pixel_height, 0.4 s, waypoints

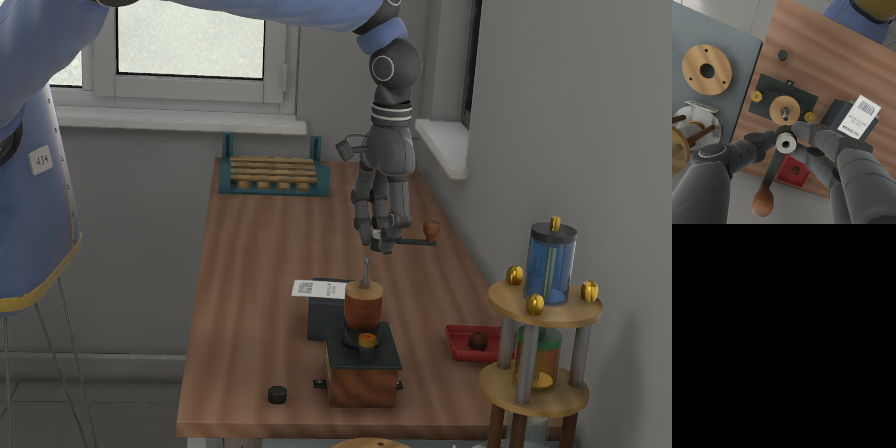R 97 483 1421, -1 100 3, -39 -3 92, 16, tips 0 -20 176, 15 19 177, -15 18 178. Base. Camera 737, 2 31 95, 100 -6 0

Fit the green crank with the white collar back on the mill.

R380236252500500500486t500514494i500490496m500488495 B500500500
